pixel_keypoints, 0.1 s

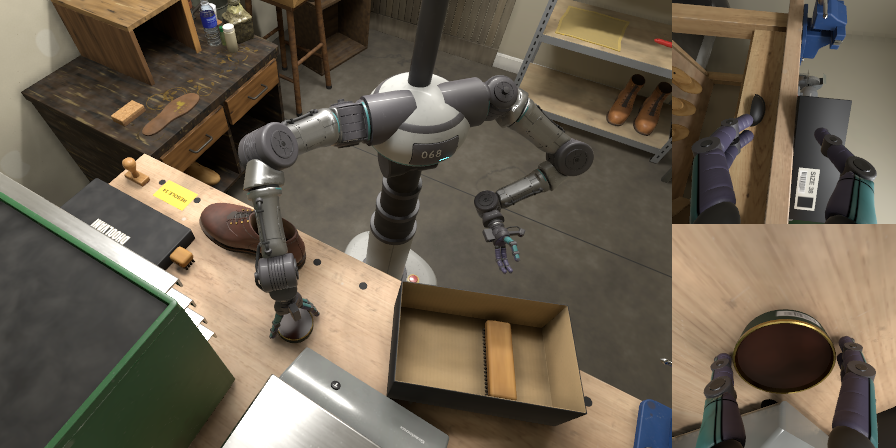R -87 203 846, 9 68 72, 85 -43 30, 83, tips 0 -51 96, 8 49 97, -8 49 97. L 420 95 979, 14 84 -53, 1 -54 -84, 50, tips 0 31 96, 8 -31 97, -8 -30 97. Camera 1705, 1 -57 -82

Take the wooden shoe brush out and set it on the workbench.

R446590486t500501500i500500500m500500500 L656495500680546497667568503t500499500i500500500m500500500
